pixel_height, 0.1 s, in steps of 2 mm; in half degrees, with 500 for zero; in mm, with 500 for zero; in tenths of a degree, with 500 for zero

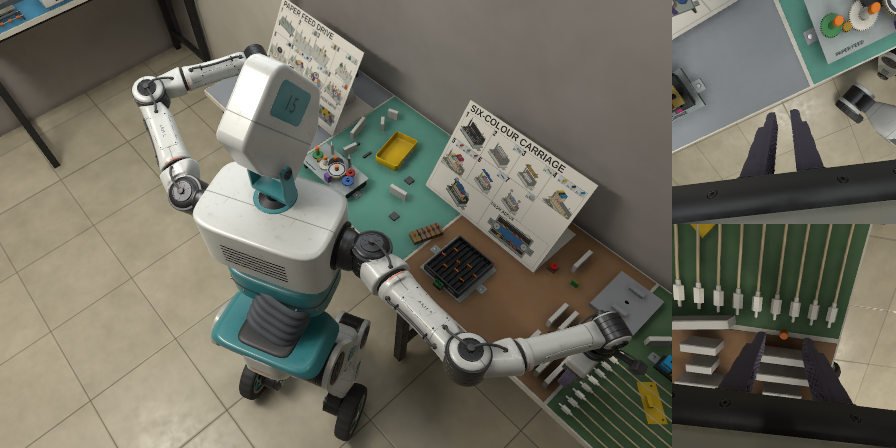R 495 1304 441, 0 100 0, -76 0 -64, 50. L -273 1213 1221, 0 100 0, 39 0 -92, 19. Base. Camera 2150, -5 82 57, 100 6 0

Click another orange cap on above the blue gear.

R569375413500500500476 L270125469500500500500 B500500500
